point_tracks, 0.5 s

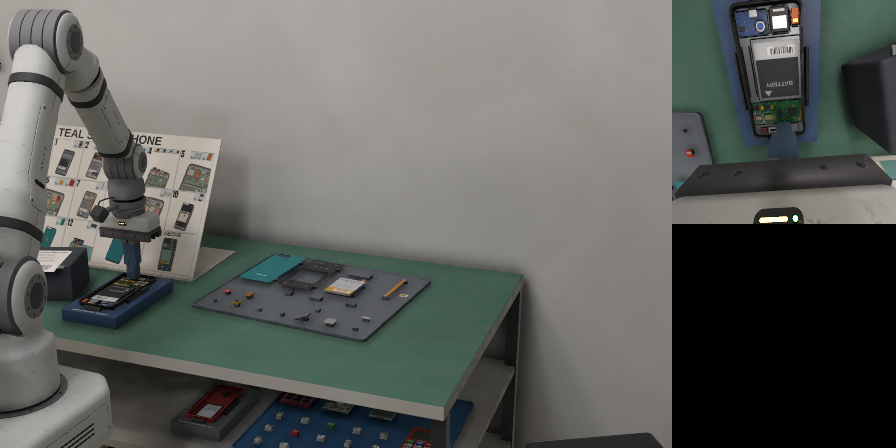R -399 93 1934, 1 95 31, -93 -10 34, 0. Base. Camera 1539, -1 -95 -31
0: (127.8, 212.3, 1.897)
1: (136.9, 271.0, 1.931)
2: (128.2, 269.8, 1.938)
base: (0.000, 0.000, 0.000)

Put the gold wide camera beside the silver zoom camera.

0: (131.0, 201.9, 1.888)
1: (145.1, 261.4, 1.919)
2: (126.5, 259.4, 1.931)
